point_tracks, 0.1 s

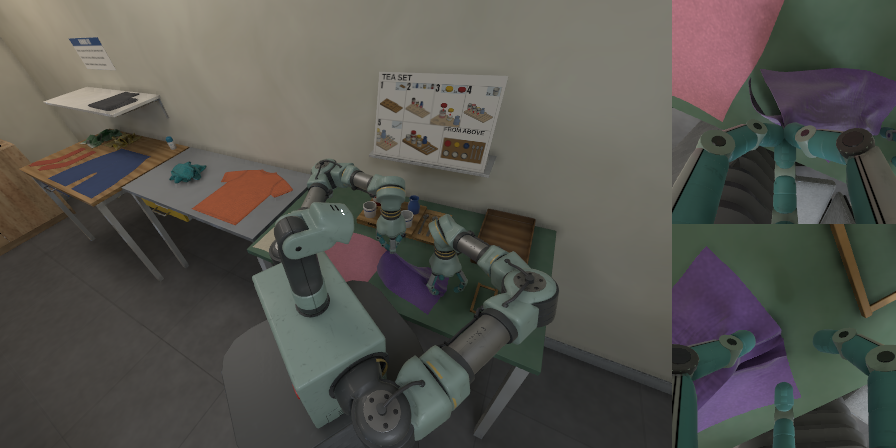R 354 200 981, 21 77 61, -2 63 -78, 56, tips 0 -36 146, 31 18 146, -31 18 147. L 185 82 1009, 12 74 66, 87 -40 29, 0, tips 0 8 143, 6 -4 142, -4 -1 140. Base. Camera 892, -13 -74 -66
0: (443.9, 259.0, 0.908)
1: (440.6, 275.6, 1.010)
2: (446.7, 293.8, 0.951)
3: (0.000, -0.036, 0.146)
4: (0.031, 0.018, 0.146)
5: (-0.031, 0.018, 0.147)
10: (390.1, 220.6, 0.930)
11: (392.6, 246.1, 1.012)
12: (387.8, 248.6, 1.006)
13: (0.000, 0.008, 0.143)
14: (0.006, -0.004, 0.142)
15: (-0.004, -0.001, 0.140)
base: (0.000, 0.000, 0.000)

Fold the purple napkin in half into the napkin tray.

0: (441.8, 259.3, 0.914)
1: (438.1, 275.5, 1.018)
2: (443.9, 293.7, 0.960)
3: (0.000, -0.035, 0.146)
5: (-0.030, 0.018, 0.147)
10: (390.1, 220.6, 0.930)
11: (395.7, 244.5, 1.015)
12: (384.6, 250.2, 1.002)
13: (0.000, -0.015, 0.127)
14: (-0.021, 0.013, 0.117)
15: (0.020, 0.012, 0.118)
